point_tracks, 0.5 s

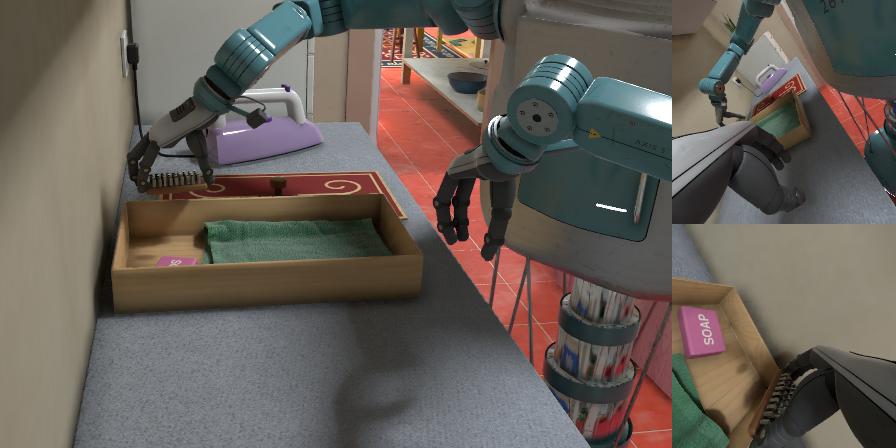R -251 -69 1241, -12 78 61, -94 11 -32, 91, tips 15 -7 125, 21 98 126, 4 99 125. L 161 18 932, -3 92 40, 50 36 -79, 37, tips 16 -21 124, 21 -72 125, 4 -72 125. Base. Camera 1404, 4 -92 -40
0: (173.7, 112.1, 1.168)
1: (209.0, 175.8, 1.259)
2: (137.8, 182.1, 1.224)
3: (0.015, -0.007, 0.125)
4: (0.021, 0.098, 0.126)
5: (0.004, 0.099, 0.125)
10: (483.3, 140.6, 0.884)
11: (487.7, 248.1, 0.909)
12: (457.1, 229.7, 0.954)
13: (0.016, -0.021, 0.124)
14: (0.021, -0.072, 0.125)
15: (0.004, -0.072, 0.125)
base: (0.000, 0.000, 0.000)

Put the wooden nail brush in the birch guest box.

0: (177.5, 163.9, 1.165)
1: (205.3, 224.3, 1.255)
2: (144.6, 232.8, 1.217)
3: (0.016, 0.010, 0.127)
4: (0.021, 0.088, 0.127)
5: (0.004, 0.093, 0.125)
10: (483.2, 140.7, 0.884)
11: (487.7, 248.1, 0.909)
12: (457.0, 229.7, 0.954)
15: (0.004, -0.073, 0.125)
